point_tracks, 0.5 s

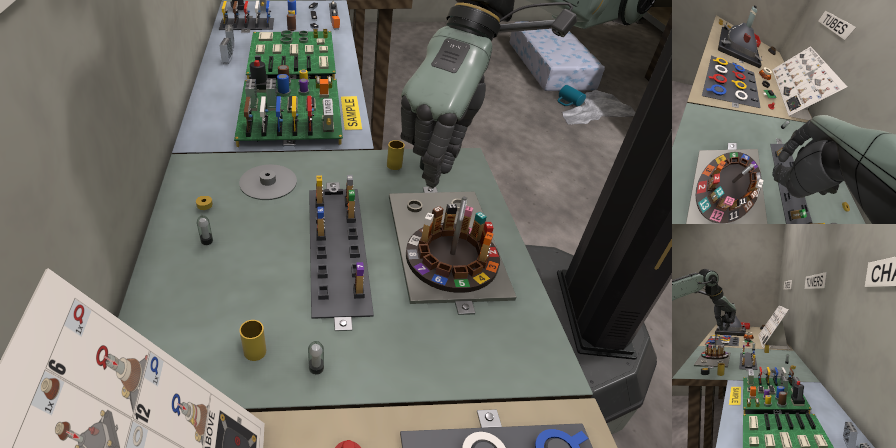R 140 -84 711, -1 73 69, -60 55 -59, 0, tips 27 58 145, 27 88 150, 7 43 87, -13 42 77. Camera 572, 1 -75 -66
0: (453.9, 79.6, 0.629)
1: (442.7, 157.4, 0.717)
2: (435.6, 164.5, 0.705)
3: (0.027, 0.058, 0.145)
4: (0.027, 0.088, 0.150)
5: (0.007, 0.043, 0.087)
6: (-0.013, 0.042, 0.077)

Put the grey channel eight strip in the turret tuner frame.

0: (428.5, 86.1, 0.648)
1: (413.0, 156.4, 0.743)
2: (414.6, 165.8, 0.729)
4: (0.027, 0.089, 0.150)
6: (-0.013, 0.041, 0.077)
